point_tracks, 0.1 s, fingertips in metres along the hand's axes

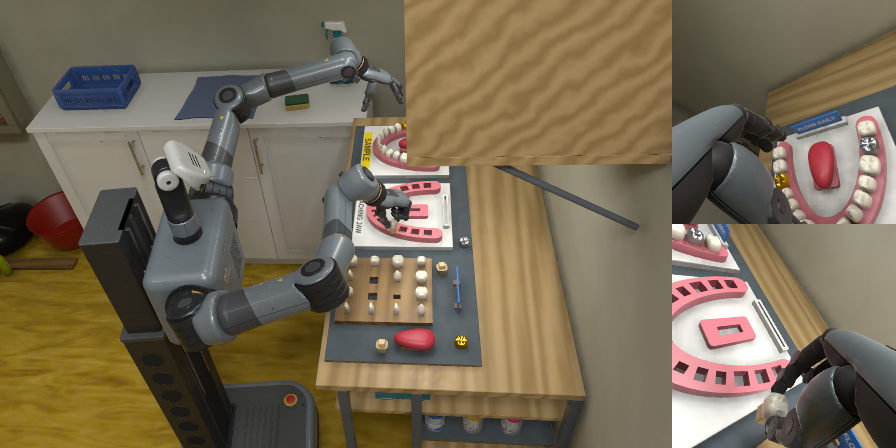R 156 -8 1646, 9 73 67, 89 -36 27, 9, tips 16 28 123, 25 63 125, 6 44 66, -13 41 58. L 144 -378 1896, 11 72 69, -95 28 -15, 96, tips 17 13 122, 29 -106 123, 6 -107 125, -18 -107 121. Camera 1270, -9 -72 -69
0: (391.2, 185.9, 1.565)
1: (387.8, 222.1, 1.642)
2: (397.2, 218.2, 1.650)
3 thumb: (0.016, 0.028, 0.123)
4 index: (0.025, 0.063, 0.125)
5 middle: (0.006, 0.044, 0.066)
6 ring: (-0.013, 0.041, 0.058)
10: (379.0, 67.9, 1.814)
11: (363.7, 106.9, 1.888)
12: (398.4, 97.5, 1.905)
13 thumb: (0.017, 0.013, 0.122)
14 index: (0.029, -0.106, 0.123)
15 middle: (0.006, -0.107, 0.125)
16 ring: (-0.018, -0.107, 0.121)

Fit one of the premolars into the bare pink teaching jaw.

0: (390.5, 176.9, 1.608)
1: (389.4, 212.2, 1.685)
2: (394.6, 208.7, 1.694)
3 thumb: (0.019, 0.038, 0.121)
4 index: (0.024, 0.052, 0.122)
5 middle: (0.006, 0.044, 0.064)
6 ring: (-0.013, 0.042, 0.056)
10: (379.0, 67.8, 1.814)
11: (363.7, 106.9, 1.887)
12: (398.4, 97.5, 1.905)
